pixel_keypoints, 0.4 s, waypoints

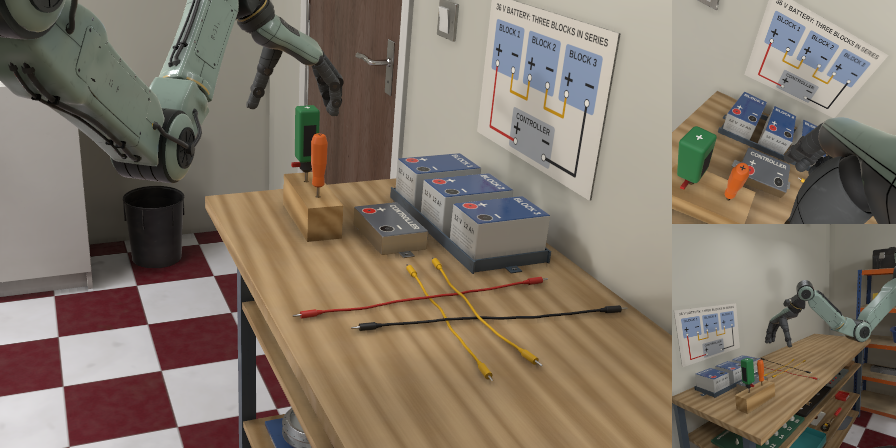R -78 -219 1474, -8 85 53, 98 -2 19, 115, tips 19 -13 148, 27 125 149, 5 126 150, -16 126 145. Base. Camera 1530, 4 -91 -40

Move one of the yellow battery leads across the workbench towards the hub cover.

R492292508448381511517374522t500500500m500500500r500500500 B500500500
